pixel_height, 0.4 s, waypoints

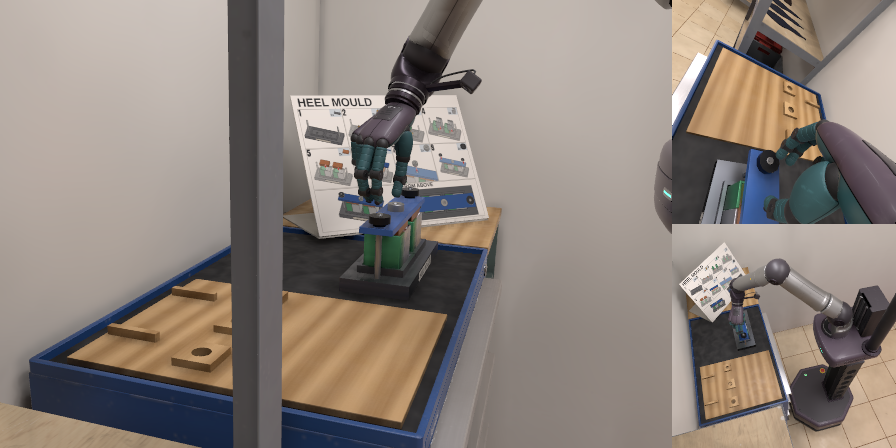R 82 200 990, 0 100 0, -64 0 -77, 44, tips 15 17 124, 24 76 126, 7 77 125, -10 40 66, -21 39 59. Base. Camera 357, 1 25 97, 100 -3 0

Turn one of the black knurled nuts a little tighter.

R380198151500467500501t499499500i500500500m500500500r500500500l500500499 B500500500
